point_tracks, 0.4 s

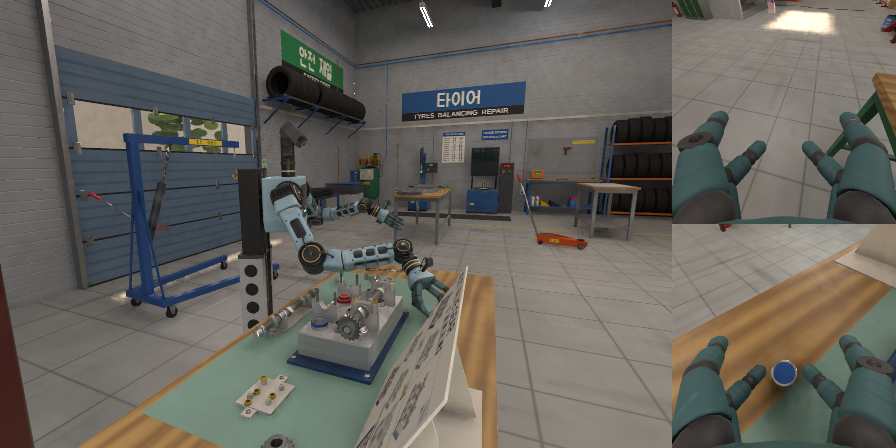R 302 249 1008, 35 71 -61, -91 8 -42, 112, tips 19 -66 131, 19 66 131, -19 29 131, -19 -29 131. L 348 3 1838, 87 48 -8, -18 17 -97, 112, tips 19 66 131, 19 -66 131, -19 -28 131, -19 29 131. Base. Camera 463, -1 -99 -17
0: (416.5, 274.2, 1.082)
1: (453.3, 302.6, 1.035)
2: (418.7, 310.8, 0.981)
3: (0.019, -0.066, 0.131)
4: (0.019, 0.066, 0.131)
5: (-0.019, 0.029, 0.131)
6: (-0.019, -0.029, 0.131)
10: (379.6, 213.0, 1.847)
11: (399.2, 225.6, 1.774)
12: (399.1, 221.5, 1.902)
13: (0.019, 0.066, 0.131)
14: (0.019, -0.066, 0.131)
15: (-0.019, -0.028, 0.131)
16: (-0.019, 0.029, 0.131)
base: (0.000, 0.000, 0.000)

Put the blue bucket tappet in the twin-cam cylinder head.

0: (416.5, 275.7, 1.082)
1: (453.2, 304.1, 1.036)
2: (418.7, 312.5, 0.981)
10: (379.5, 213.0, 1.847)
11: (399.2, 225.6, 1.774)
12: (399.0, 221.5, 1.902)
15: (-0.019, -0.029, 0.131)
